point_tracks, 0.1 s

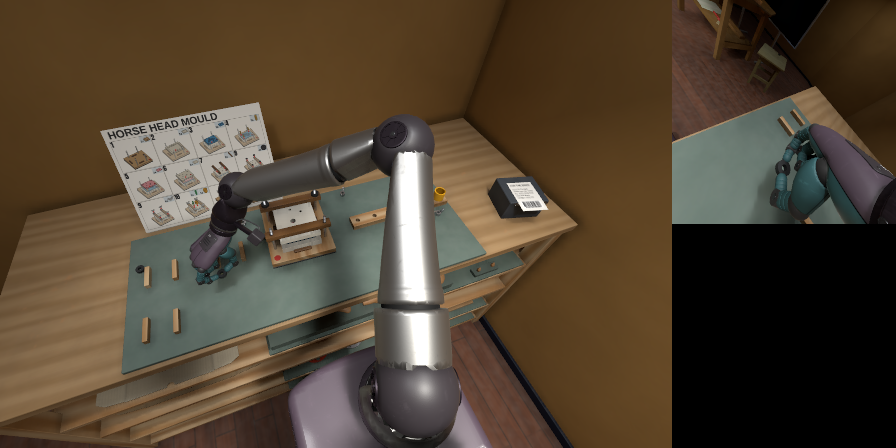R -281 125 752, 0 62 79, -74 53 -41, 9, tips 17 28 106, 19 60 108, 7 43 66, -10 41 59, -21 40 53. Base. Camera 750, 0 -62 -78
0: (203.9, 247.0, 0.658)
1: (225.4, 270.8, 0.758)
2: (214.8, 277.8, 0.746)
3: (0.017, 0.028, 0.106)
4: (0.019, 0.060, 0.108)
5: (0.007, 0.043, 0.066)
6: (-0.010, 0.041, 0.059)
7: (-0.021, 0.040, 0.053)
base: (0.000, 0.000, 0.000)

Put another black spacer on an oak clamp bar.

0: (221.0, 222.6, 0.654)
1: (239.1, 250.2, 0.754)
2: (231.1, 256.9, 0.742)
3: (0.017, 0.030, 0.105)
4: (0.019, 0.055, 0.106)
5: (0.007, 0.044, 0.064)
6: (-0.010, 0.041, 0.058)
7: (-0.021, 0.040, 0.052)
